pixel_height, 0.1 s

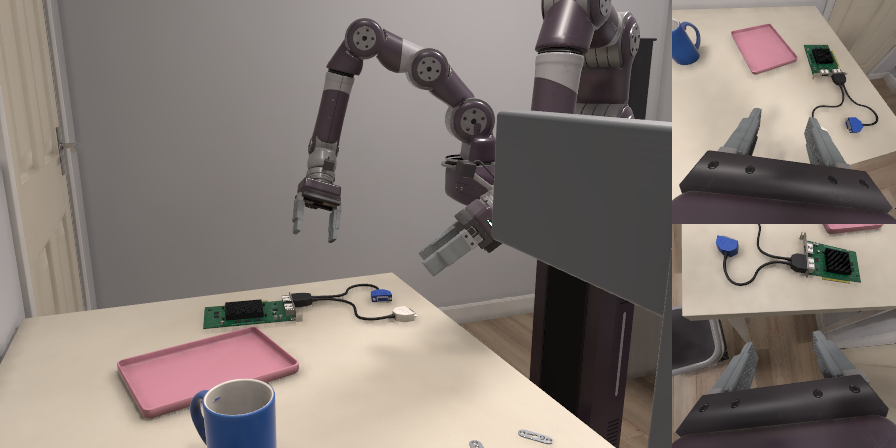R -56 349 1313, -9 79 -61, -90 -33 -29, 78. L 148 294 917, -79 62 -1, 5 8 100, 62. Camera 438, -1 24 97, 100 2 0

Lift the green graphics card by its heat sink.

R308234087505533486500 L429256148491508499500
